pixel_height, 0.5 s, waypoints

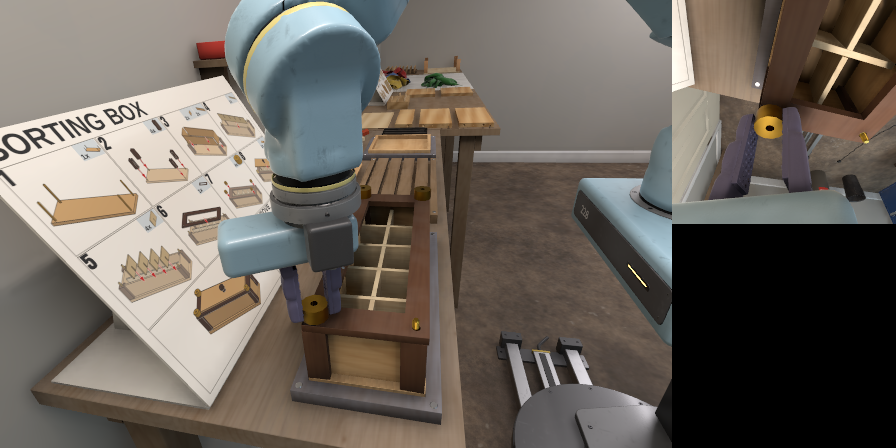R -24 210 263, 0 100 0, 96 0 28, 22. Base. Camera 297, -3 46 89, 100 7 0

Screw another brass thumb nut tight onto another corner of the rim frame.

R323309086500628499478 B500500500
